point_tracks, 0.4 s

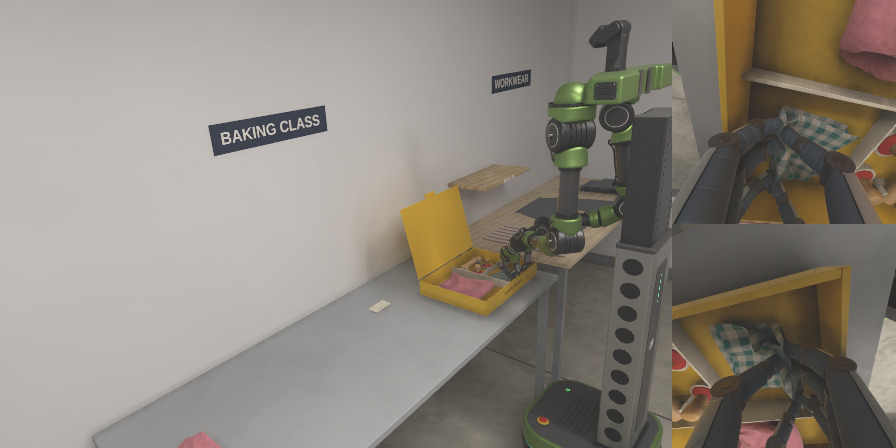R 881 212 2157, -9 97 24, 58 25 -77, 0, tips 0 -5 144, 12 7 146, -12 8 147. L 817 241 2099, 20 86 48, -78 -16 61, 0, tips 0 5 146, 12 -9 146, -12 -7 147. Base. Camera 1040, -10 -94 -32
0: (522.7, 243.2, 2.127)
1: (516.1, 266.3, 2.164)
2: (519.8, 267.6, 2.149)
3: (0.000, -0.005, 0.144)
4: (0.012, 0.007, 0.146)
5: (-0.012, 0.008, 0.147)
10: (509.1, 253.2, 2.042)
11: (507.2, 273.8, 2.106)
12: (511.5, 274.8, 2.093)
13: (0.000, 0.005, 0.146)
14: (0.012, -0.009, 0.146)
15: (-0.012, -0.007, 0.147)
base: (0.000, 0.000, 0.000)

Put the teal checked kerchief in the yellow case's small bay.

0: (522.7, 243.1, 2.127)
1: (514.0, 265.4, 2.173)
2: (522.0, 268.4, 2.140)
3: (0.000, -0.021, 0.145)
4: (0.012, 0.019, 0.147)
5: (-0.012, 0.019, 0.147)
10: (509.1, 253.3, 2.042)
11: (504.6, 273.3, 2.113)
12: (514.1, 275.4, 2.086)
13: (0.000, 0.021, 0.146)
14: (0.012, -0.021, 0.147)
15: (-0.012, -0.019, 0.147)
